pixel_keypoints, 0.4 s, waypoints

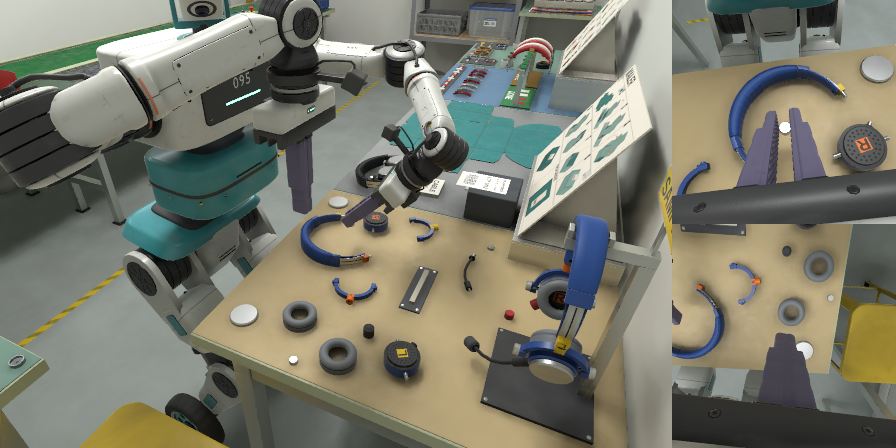R -51 -31 677, 1 83 56, -51 49 -71, 0. L 31 -14 936, -61 45 65, 42 -51 75, 13. Base. Camera 592, -1 -83 -56

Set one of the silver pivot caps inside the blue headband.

R461358501469465501462474501 L548492529510522519506530530 B499500500
